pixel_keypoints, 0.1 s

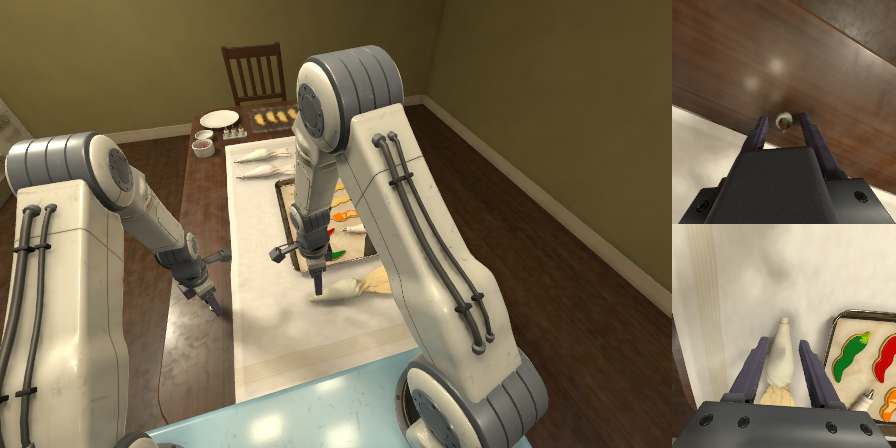R -51 151 739, 0 69 72, -27 -69 67, 42. L -334 221 779, 0 69 72, -74 -49 47, 44. Camera 731, 0 -69 -72

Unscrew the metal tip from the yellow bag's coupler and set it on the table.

R477543500482601500477571500 L361581496370608496384630496
